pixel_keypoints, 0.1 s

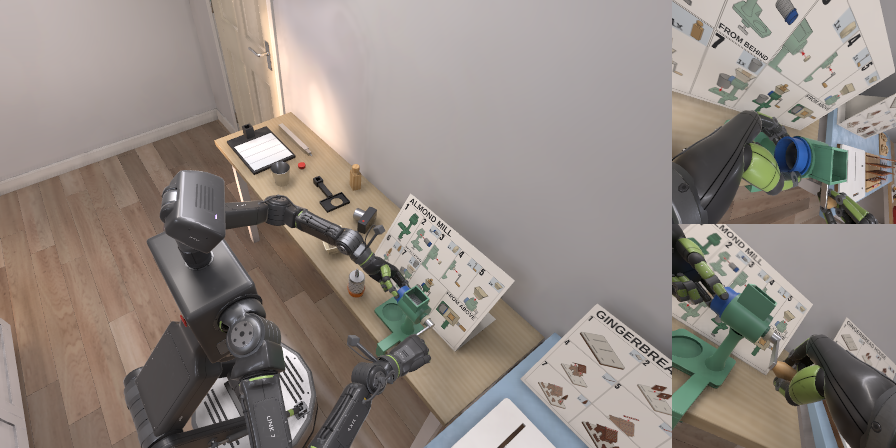R 219 349 1070, 39 39 83, 72 -69 -2, 0, tips 18 42 122, 19 53 123, 6 46 63, -10 43 56, -22 42 51. L 197 211 1177, 42 78 -47, -63 -12 -77, 45, tips 16 -15 125, 24 -76 125, 6 -74 125, -10 -43 56, -22 -42 51. Base. Camera 1166, 0 -67 -75

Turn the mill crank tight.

R575664464583678468588670468t506518492i501484493m500499500r500500500l501500500 L545554500559603505568602495t502466491i498519495m500513496r500501500l501500500 B500500500
